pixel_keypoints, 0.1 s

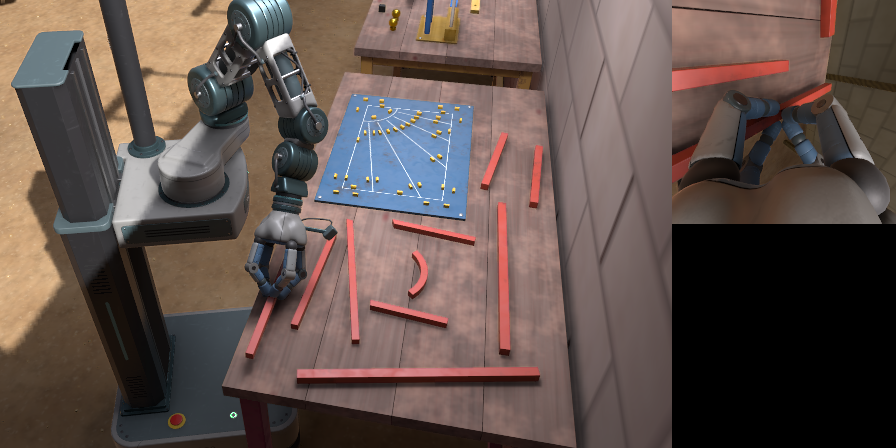R -127 133 1258, -17 98 -3, -82 -16 -55, 11, tips 0 -21 155, 9 0 150, 0 9 150, -18 0 155. Base. Camera 980, 0 -75 -66

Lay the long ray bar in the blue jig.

R450494496446584494437583498t500517492i485500490m500485490r524500485 B500500500
